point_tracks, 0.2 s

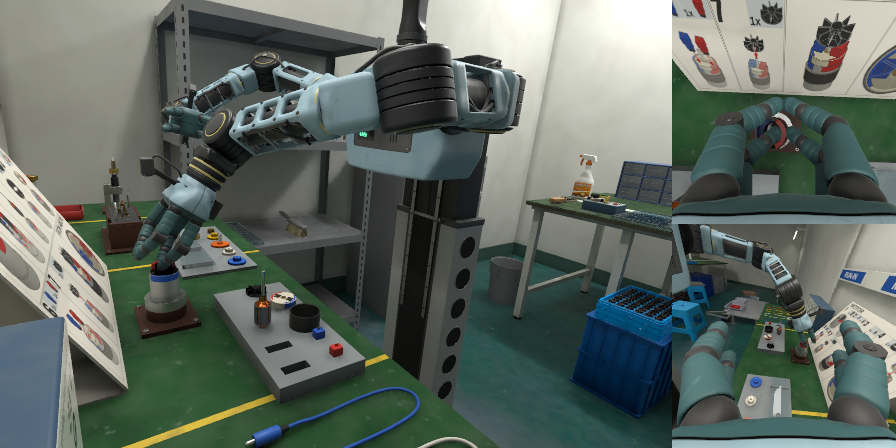R -309 -216 852, 53 32 -79, -81 -10 -58, 112, tips 19 -66 131, 19 66 131, -19 66 131, -19 -66 131. L -283 48 587, -52 85 -11, -57 -25 78, 0, tips 19 6 130, 19 -7 130, -19 -9 131, -19 9 131. Base. Camera 323, 6 -96 -26
0: (185.0, 120.7, 0.947)
1: (225.3, 133.7, 0.891)
2: (165.3, 118.8, 0.814)
3: (0.019, -0.066, 0.131)
4: (0.019, 0.066, 0.131)
5: (-0.019, 0.066, 0.131)
6: (-0.019, -0.066, 0.131)
10: (195.2, 188.9, 0.600)
11: (150.3, 252.0, 0.595)
12: (152.8, 256.1, 0.579)
13: (0.019, 0.006, 0.130)
14: (0.019, -0.007, 0.130)
15: (-0.019, -0.009, 0.131)
16: (-0.019, 0.009, 0.131)
base: (0.000, 0.000, 0.000)

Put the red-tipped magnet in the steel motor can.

0: (185.0, 120.7, 0.947)
1: (225.4, 133.7, 0.890)
2: (165.3, 118.8, 0.814)
10: (195.1, 188.6, 0.600)
11: (150.1, 251.7, 0.595)
12: (152.7, 255.8, 0.579)
13: (0.019, 0.007, 0.130)
14: (0.019, -0.006, 0.129)
15: (-0.019, -0.007, 0.130)
16: (-0.019, 0.007, 0.130)
